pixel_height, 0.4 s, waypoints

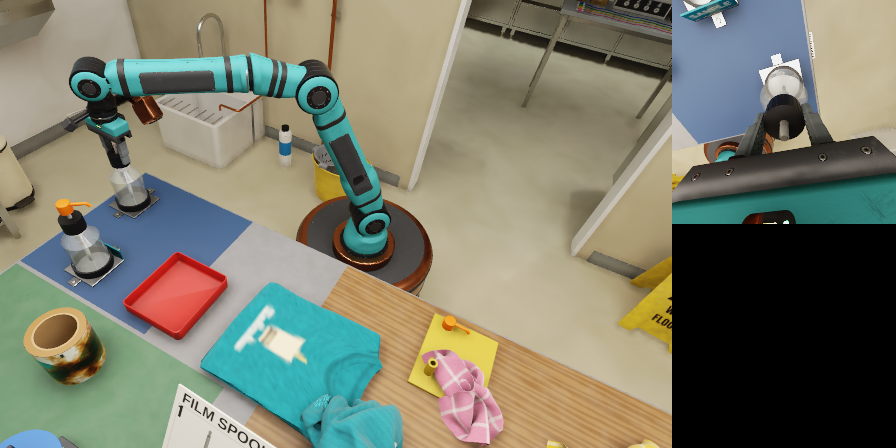R -538 738 931, 0 100 0, -87 0 49, 49. Base. Camera 917, 7 71 70, 100 -9 0

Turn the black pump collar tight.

R117155177500560499515 B500500500
